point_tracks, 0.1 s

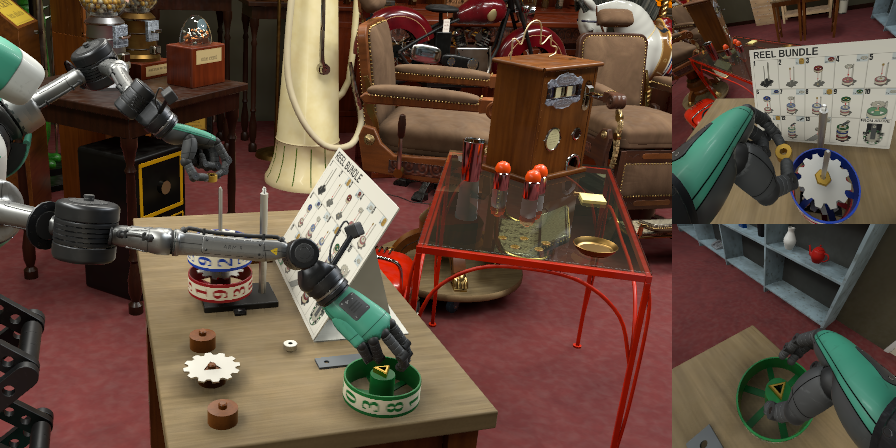R 82 211 1302, 29 73 62, 69 29 -67, 60, tips 15 10 124, 24 84 125, 6 85 125, -10 40 66, -21 39 60. L -249 -86 1597, 30 95 2, -74 24 -62, 8, tips 18 -30 107, 18 -61 109, 6 -45 63, -10 -43 56, -22 -41 51. Base. Camera 736, 5 -94 -35
0: (364.9, 302.2, 1.228)
1: (367.1, 341.2, 1.329)
2: (402.3, 360.4, 1.276)
3: (0.015, 0.010, 0.124)
4: (0.024, 0.084, 0.125)
5: (0.006, 0.085, 0.125)
6: (-0.010, 0.040, 0.066)
7: (-0.021, 0.039, 0.060)
10: (194.4, 123.8, 1.595)
11: (206.4, 181.9, 1.589)
12: (217.8, 179.0, 1.606)
13: (0.018, -0.030, 0.107)
14: (0.018, -0.061, 0.109)
15: (0.006, -0.045, 0.063)
16: (-0.010, -0.043, 0.056)
17: (-0.022, -0.041, 0.051)
base: (0.000, 0.000, 0.000)

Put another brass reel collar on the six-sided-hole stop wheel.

0: (364.7, 301.8, 1.228)
1: (366.9, 340.8, 1.329)
2: (402.1, 360.0, 1.276)
3: (0.015, 0.009, 0.124)
7: (-0.021, 0.040, 0.060)
10: (195.2, 120.0, 1.565)
11: (209.2, 178.7, 1.561)
12: (217.6, 176.6, 1.574)
13: (0.016, -0.035, 0.103)
14: (0.020, -0.050, 0.103)
17: (-0.021, -0.041, 0.051)
